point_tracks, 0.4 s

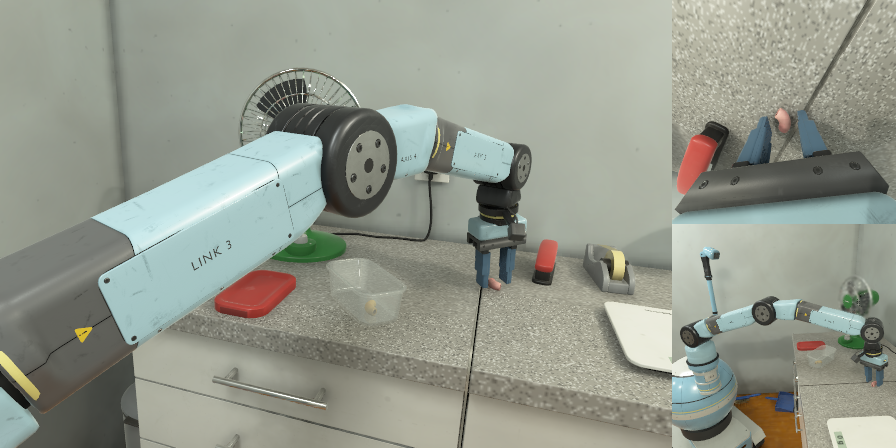R 304 103 956, 6 93 37, -97 15 -20, 38. Camera 1243, 4 -96 -27
0: (496.4, 218.5, 0.912)
1: (506.4, 273.9, 0.962)
2: (479.1, 279.0, 0.950)

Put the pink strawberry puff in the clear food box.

0: (496.3, 221.5, 0.914)
1: (506.3, 276.7, 0.964)
2: (479.0, 281.8, 0.952)
